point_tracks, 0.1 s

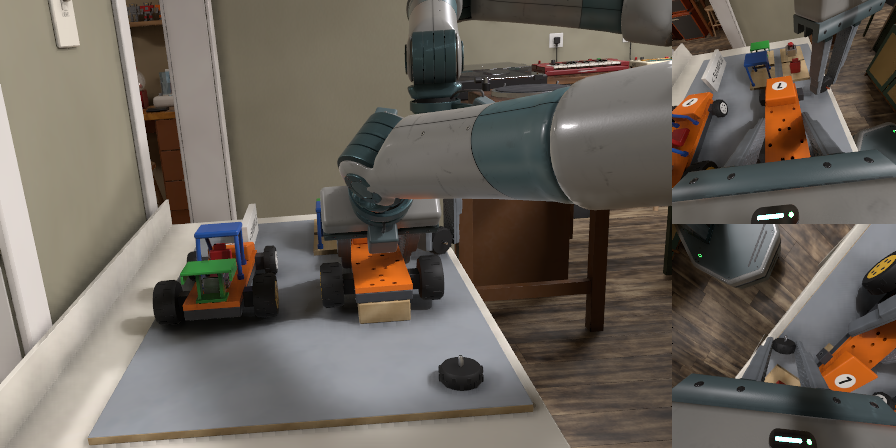R 150 21 961, 7 96 29, -85 20 -48, 40. L 52 40 860, 2 40 92, 100 -8 1, 66. Camera 343, -7 -95 -29
0: (435.2, 156.8, 0.927)
1: (452.6, 232.7, 0.976)
2: (421.0, 241.4, 0.947)
10: (377.8, 216.9, 0.749)
11: (406.9, 251.1, 0.860)
12: (342.0, 256.1, 0.859)

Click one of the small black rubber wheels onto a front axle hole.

0: (432.6, 125.4, 0.914)
1: (440.0, 206.5, 0.953)
2: (429.3, 209.2, 0.943)
10: (378.0, 216.8, 0.749)
11: (403.3, 251.6, 0.860)
12: (346.0, 256.0, 0.859)
